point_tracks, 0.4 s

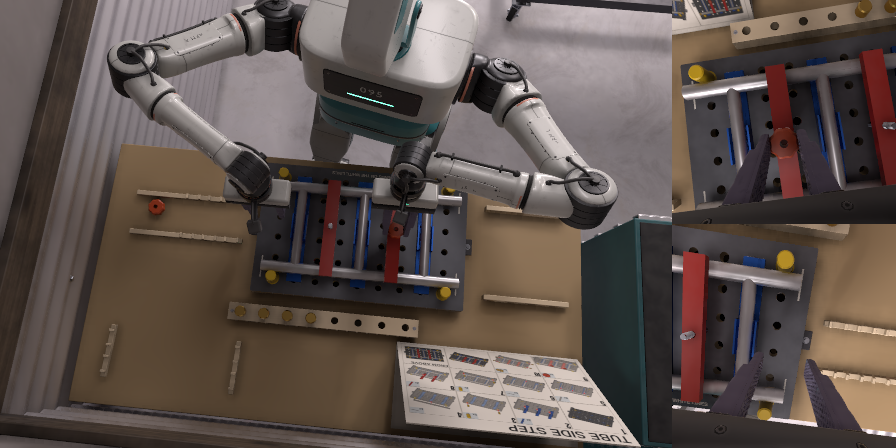R -155 -30 1204, 1 24 97, -99 -10 3, 55. L 135 12 1203, -2 48 88, -99 -10 3, 35. Base. Camera 2110, -1 -24 -97
0: (258.6, 194.1, 1.087)
1: (282.8, 211.2, 1.203)
2: (250.0, 208.0, 1.205)
10: (402.1, 200.5, 1.098)
11: (382.9, 226.9, 1.204)
12: (407.4, 229.3, 1.202)
base: (0.000, 0.000, 0.000)

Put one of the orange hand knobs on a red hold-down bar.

0: (258.7, 194.0, 1.087)
1: (282.9, 211.2, 1.202)
2: (250.1, 208.0, 1.205)
10: (401.7, 201.7, 1.106)
11: (380.0, 227.5, 1.213)
12: (409.6, 230.4, 1.211)
